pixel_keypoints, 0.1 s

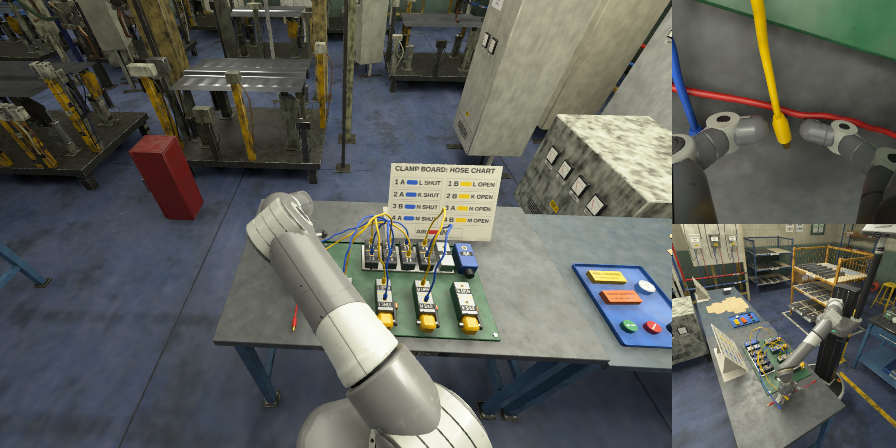R -137 147 1122, -5 74 68, 16 67 -72, 27, tips 0 -26 158, 30 124 157, 0 24 160, -30 125 157. Base. Head -13 45. Camera 904, 0 -70 -71

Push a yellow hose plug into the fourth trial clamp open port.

R462523500463551497464561504t500504500i500499500m500495500r500500500 B500500500
